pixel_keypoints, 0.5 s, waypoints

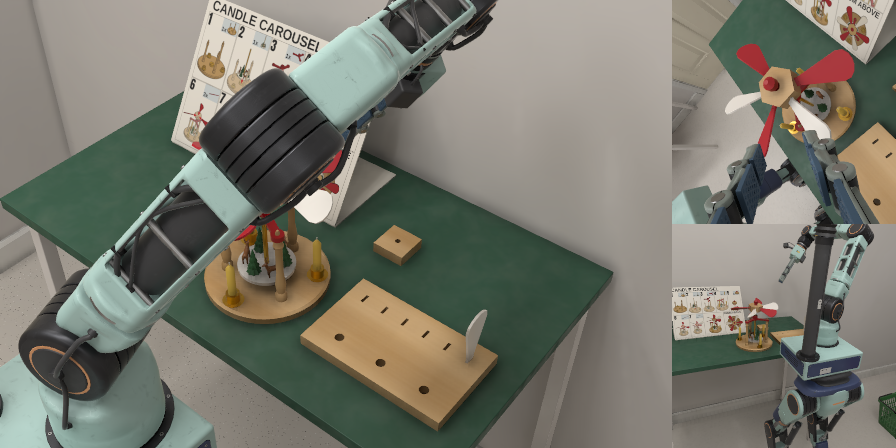R -3 -128 1165, -49 44 75, 83 -1 55, 40. Base. Camera 1061, 0 -75 -67

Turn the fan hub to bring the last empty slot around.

R463244555427349553465339547 B500500500
